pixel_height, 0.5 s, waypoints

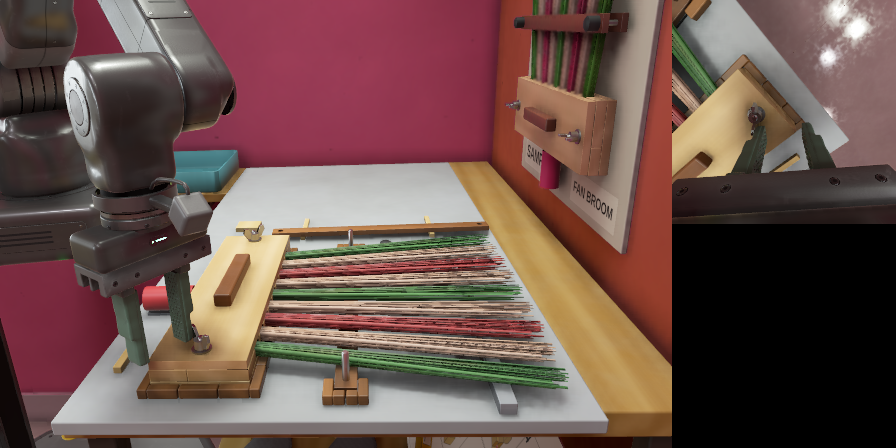R -179 279 465, 0 100 -1, -62 0 -79, 39. Base. Camera 349, -1 34 94, 100 4 0

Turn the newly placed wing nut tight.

R200345070500493501501 B500500501
